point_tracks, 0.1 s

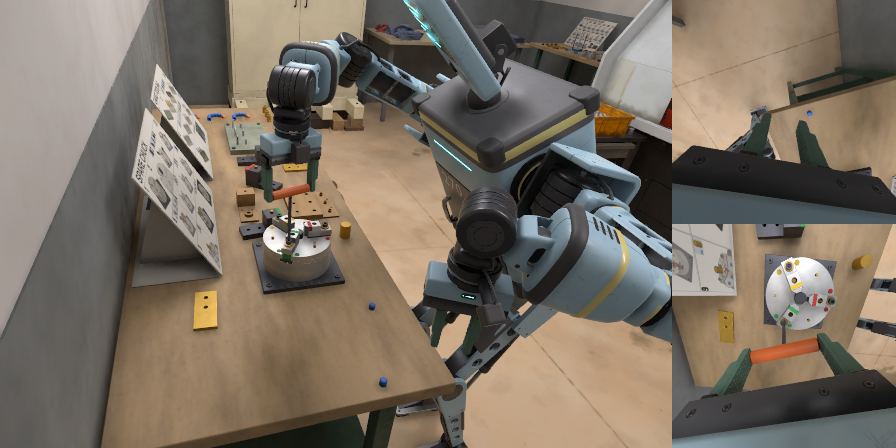R -93 -69 898, -8 84 53, 82 -25 52, 89. L 172 173 654, -7 84 53, -97 -18 16, 36. Base. Camera 661, 8 -85 -53
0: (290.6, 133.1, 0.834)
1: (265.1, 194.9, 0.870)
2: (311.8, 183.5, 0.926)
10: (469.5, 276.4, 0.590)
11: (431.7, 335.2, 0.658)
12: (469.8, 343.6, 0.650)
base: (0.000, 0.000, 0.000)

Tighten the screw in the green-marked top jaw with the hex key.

0: (291.3, 129.6, 0.830)
1: (272.0, 194.1, 0.860)
2: (306.2, 178.7, 0.928)
10: (469.6, 276.3, 0.590)
11: (431.8, 335.2, 0.658)
12: (469.9, 343.5, 0.650)
